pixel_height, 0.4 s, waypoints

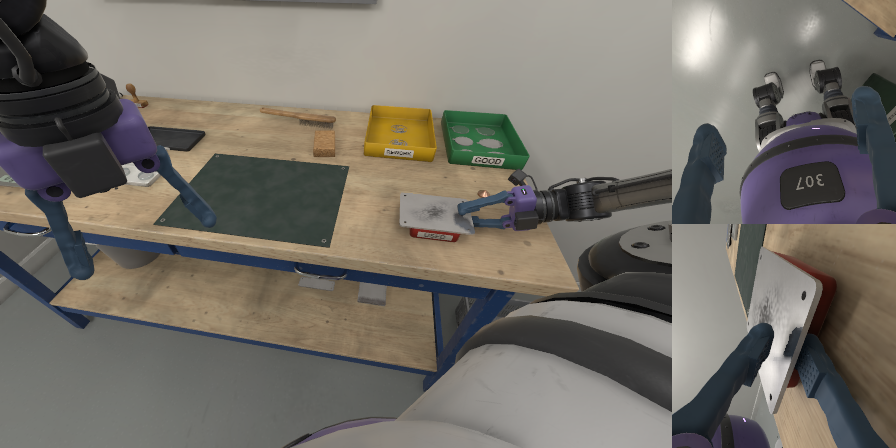R 277 423 451, -94 31 16, 31 95 -5, 19. L -189 214 197, 0 100 0, 82 0 58, 100. Camera 458, 0 71 71, 100 0 0

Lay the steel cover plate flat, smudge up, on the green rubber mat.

R465214034500500500481 L146235244
